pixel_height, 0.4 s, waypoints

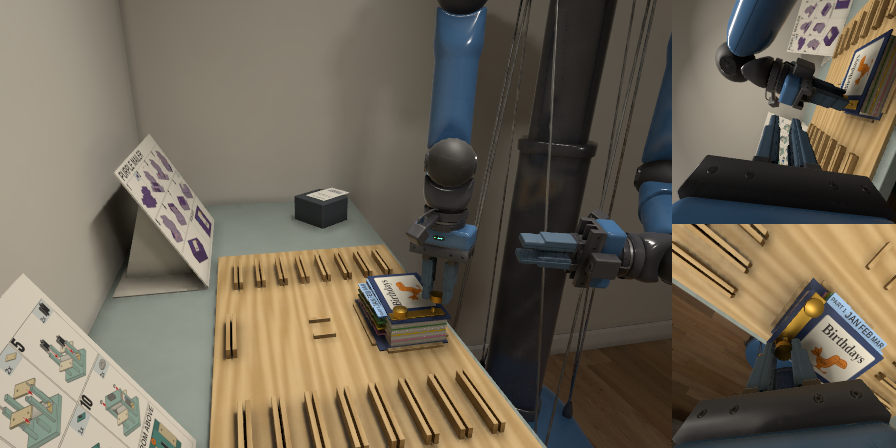R 177 386 688, 0 100 -2, -87 0 49, 24. L 292 279 635, -100 -4 8, -3 99 13, 16. Base. Camera 489, 0 36 93, 100 -1 0

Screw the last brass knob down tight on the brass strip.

R433298094502494500476 L526248209500501500500 B500500500
